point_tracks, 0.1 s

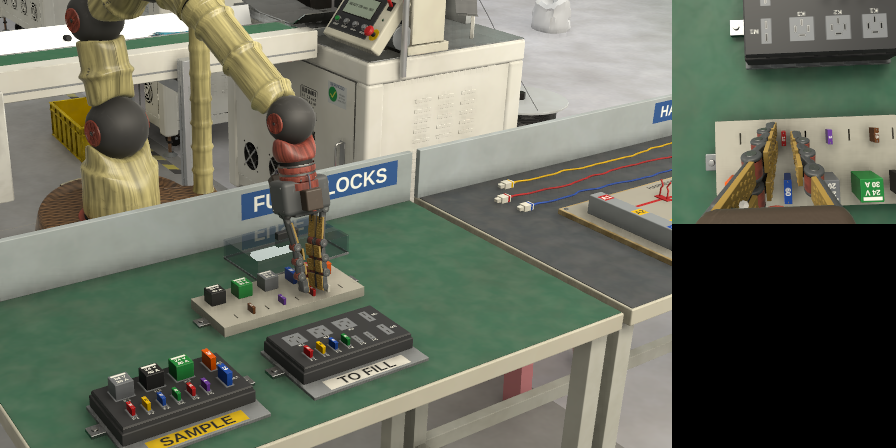R -44 95 1791, 11 97 20, -83 21 -53, 17. Base. Camera 848, 2 -92 -40
0: (301.1, 210.6, 1.766)
1: (318.3, 275.7, 1.800)
2: (300.4, 280.7, 1.781)
base: (0.000, 0.000, 0.000)

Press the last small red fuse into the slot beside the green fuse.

0: (301.2, 212.0, 1.767)
1: (318.5, 277.0, 1.801)
2: (300.5, 282.1, 1.782)
